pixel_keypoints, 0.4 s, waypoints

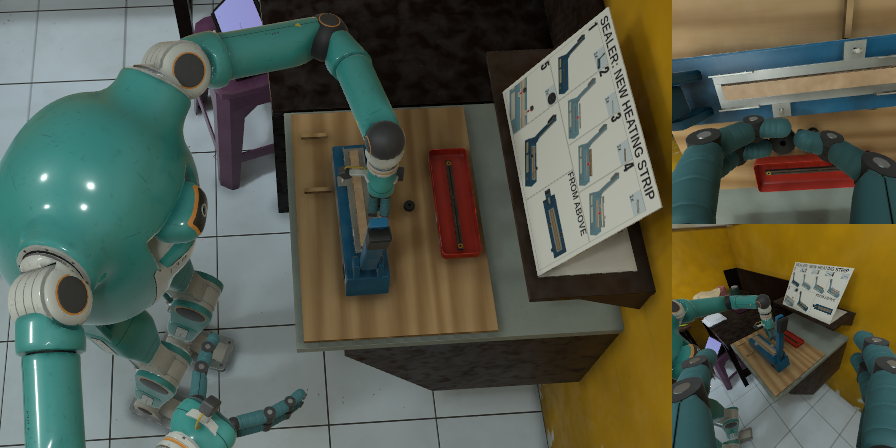R -116 208 1315, 53 -56 63, 82 54 -21, 126, tips 0 -75 146, 12 74 147, -12 74 147. L 86 -45 1900, -2 45 89, 6 -89 45, 10, tips 0 17 130, 12 -2 129, -12 -18 132. Base. Camera 1816, 2 -45 -89

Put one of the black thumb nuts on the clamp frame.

R364809500 L542428506538465505539478507t500493496i500500501m500511495 B500500500
